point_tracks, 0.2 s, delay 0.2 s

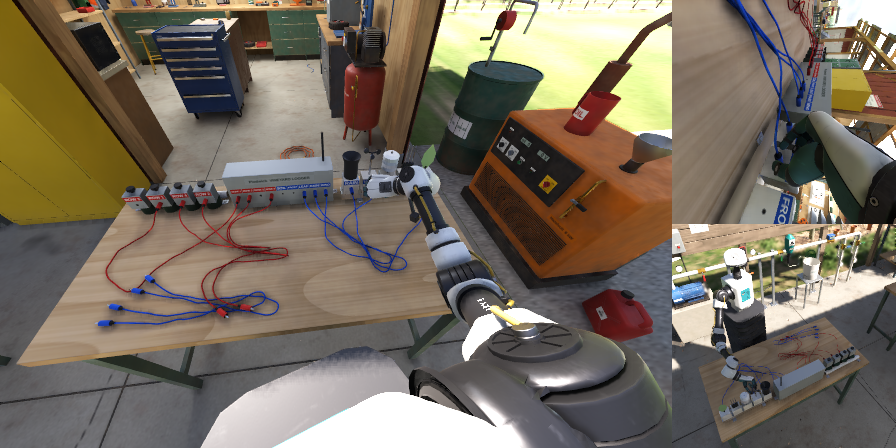R 134 -119 856, -9 -13 99, -99 9 -8, 10, tips 15 29 124, 15 64 125, 7 44 74, -10 41 65, -22 39 59. Base. Head -22 48. Camera 635, 0 -66 -75
0: (380.6, 190.6, 0.738)
1: (375.1, 190.5, 0.857)
2: (367.3, 191.1, 0.855)
3: (0.015, 0.029, 0.124)
4: (0.015, 0.064, 0.125)
5: (0.007, 0.044, 0.074)
6: (-0.010, 0.041, 0.065)
7: (-0.022, 0.039, 0.059)
base: (0.000, 0.000, 0.000)
head: (-0.383, 0.838)

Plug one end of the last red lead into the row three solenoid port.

0: (384.4, 183.5, 0.694)
1: (378.2, 184.3, 0.814)
2: (369.9, 185.0, 0.811)
